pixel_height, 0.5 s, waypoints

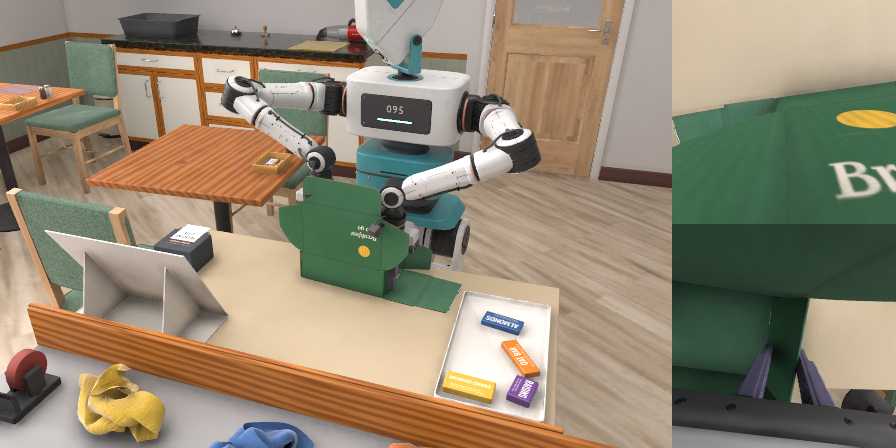R -50 793 1419, -2 100 -3, -90 -1 44, 35. L 132 830 1288, 0 100 0, -90 0 43, 2. Base. Camera 845, 0 45 89, 100 1 0

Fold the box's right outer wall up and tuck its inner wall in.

R318249034464497524484 L389287004500501500501 B500500500
